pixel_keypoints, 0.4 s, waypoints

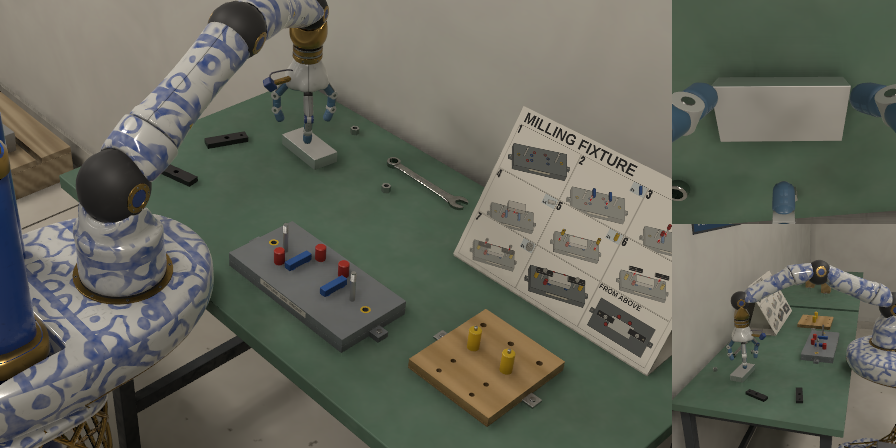R -64 -210 2154, -5 80 60, -11 -60 79, 96, tips 0 -56 147, 48 28 147, -48 28 147. Base. Camera 1196, 4 -80 -60

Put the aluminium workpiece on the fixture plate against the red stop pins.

R469312516471409515466363517t500501500i500500500m500500500 B500500500
